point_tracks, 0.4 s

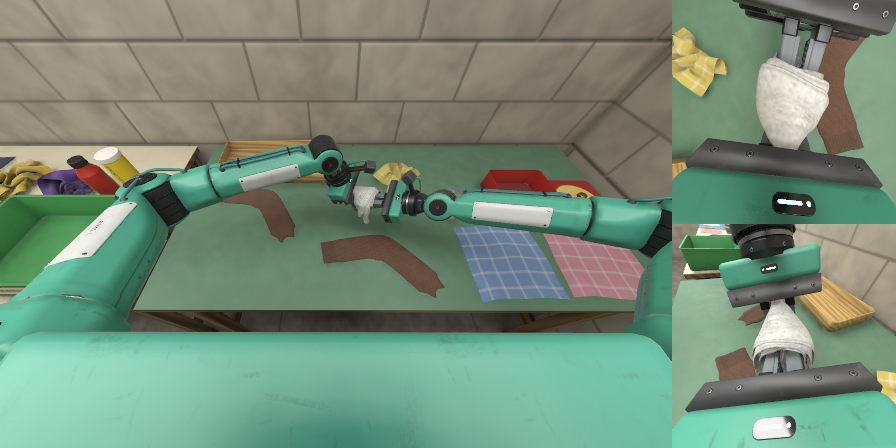R 84 -72 664, -84 -12 53, 33 -89 32, 7. L 63 -70 693, 43 45 78, -33 89 -33, 15. Base. Head 0 54. Camera 661, 0 -58 -81
0: (403.9, 201.4, 0.601)
1: (362.0, 202.4, 0.660)
2: (364.6, 194.8, 0.669)
10: (339.5, 176.7, 0.599)
11: (353.7, 205.2, 0.687)
12: (357.1, 195.7, 0.699)
base: (0.000, 0.000, 0.000)
head: (0.002, 0.948)

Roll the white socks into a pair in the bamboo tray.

0: (403.4, 200.9, 0.602)
1: (361.5, 202.3, 0.661)
2: (364.4, 193.7, 0.670)
10: (337.5, 176.8, 0.601)
11: (352.4, 204.3, 0.691)
12: (355.1, 196.8, 0.700)
